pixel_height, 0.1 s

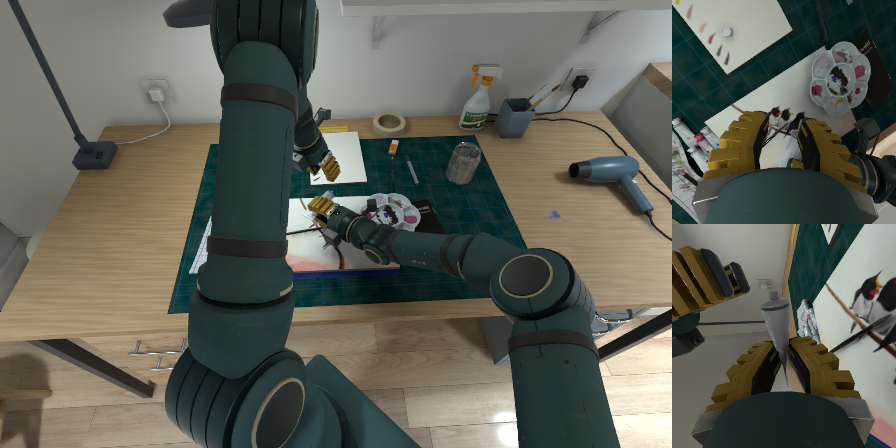R -46 643 539, -75 18 64, 23 97 -1, 9. L -31 592 620, 29 95 14, 78 -16 -60, 34. Camera 762, 0 79 61, 100 0 0

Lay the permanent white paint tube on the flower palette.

R316208119500500500499 L322181167499506498498
